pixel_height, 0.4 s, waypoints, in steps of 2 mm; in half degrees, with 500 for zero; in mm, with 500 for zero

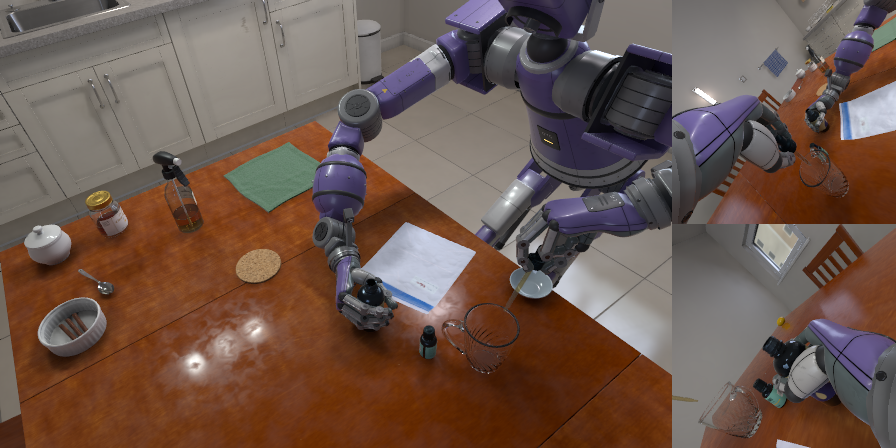R 29 663 497, 80 10 -59, -59 -4 -81, 0, tips 18 36 120, 22 54 123, 3 46 122, -12 54 120. L 242 502 443, -36 93 -10, 92 33 -21, 16, tips 16 -35 124, 23 -68 126, 6 -63 126, -10 -43 56. Camera 1487, -6 67 74, 100 9 0

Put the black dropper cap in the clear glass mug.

R387309412500500500500t504534483i497479491m501494497r501500499 L532277478499501499485t501490497i499507499m500504499r500500500
